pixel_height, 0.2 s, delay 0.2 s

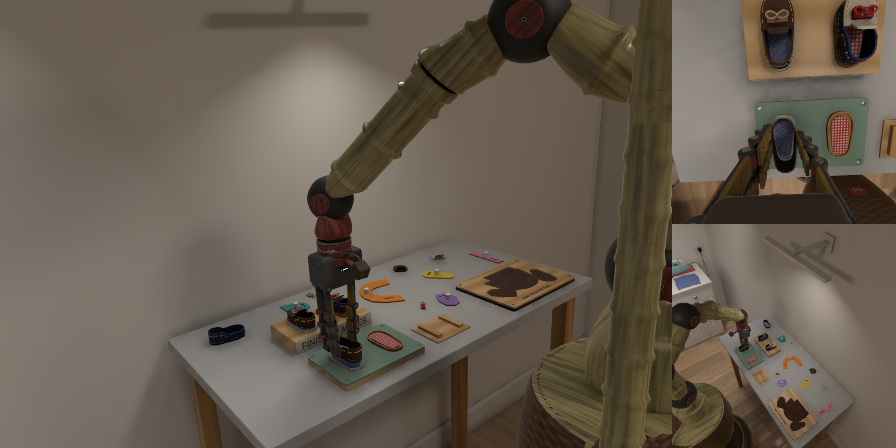R -23 502 891, 1 100 -1, 81 0 59, 36. Base. Camera 559, -2 29 96, 100 7 0

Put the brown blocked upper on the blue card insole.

R340340053500502500498 B500500500
